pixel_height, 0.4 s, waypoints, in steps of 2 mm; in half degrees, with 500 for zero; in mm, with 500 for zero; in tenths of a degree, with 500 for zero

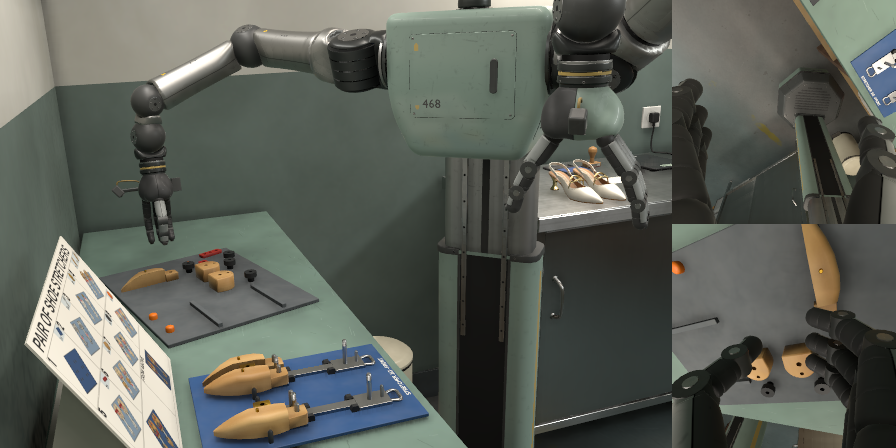R -423 447 1456, 7 98 -16, -37 17 91, 37, tips 0 -28 145, 23 27 146, 0 26 147, -23 26 147. L 287 222 782, 0 100 0, -89 0 45, 126, tips 0 76 145, 23 -74 147, 0 -74 147, -23 -74 147. Base. Camera 1429, -1 29 96, 100 4 0

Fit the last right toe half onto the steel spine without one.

R159252464501498501499t500500500i500500500m500499500r500500500 L575205604500500500500 B500500500
